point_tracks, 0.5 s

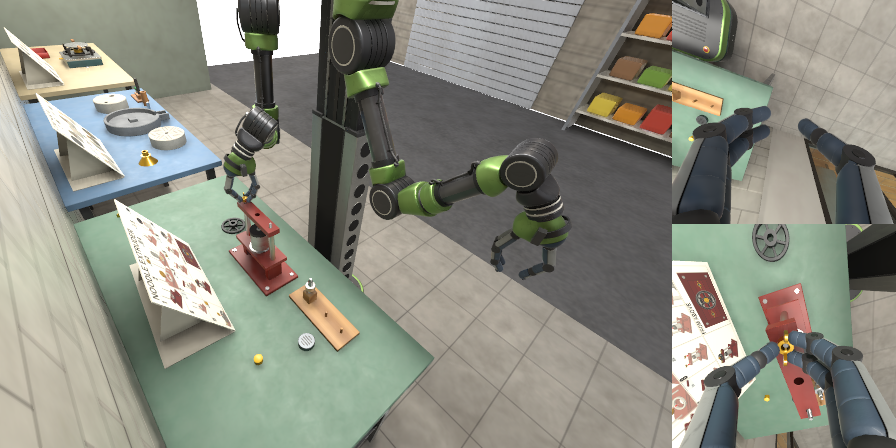R -287 -85 977, -8 75 65, 86 -28 42, 7, tips 0 -13 145, 12 13 146, -12 9 146. L 379 93 669, -9 75 65, 84 41 -36, 30, tips 0 24 146, 12 -23 147, -12 -23 147. Base. Camera 856, 9 -75 -65
0: (238.6, 162.1, 0.899)
1: (238.8, 196.9, 0.972)
2: (247.4, 194.8, 0.983)
3: (0.000, -0.013, 0.145)
4: (0.012, 0.013, 0.146)
5: (-0.012, 0.009, 0.146)
10: (540.6, 224.5, 0.591)
11: (524.2, 272.1, 0.660)
12: (499.8, 261.3, 0.678)
13: (0.000, 0.024, 0.146)
14: (0.012, -0.023, 0.147)
15: (-0.012, -0.023, 0.147)
base: (0.000, 0.000, 0.000)

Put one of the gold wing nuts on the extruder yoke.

0: (238.5, 162.0, 0.899)
1: (237.0, 197.2, 0.969)
2: (249.2, 194.3, 0.985)
3: (0.000, -0.020, 0.146)
4: (0.012, 0.020, 0.147)
5: (-0.012, 0.017, 0.147)
13: (0.000, 0.025, 0.146)
14: (0.012, -0.023, 0.146)
15: (-0.012, -0.023, 0.146)
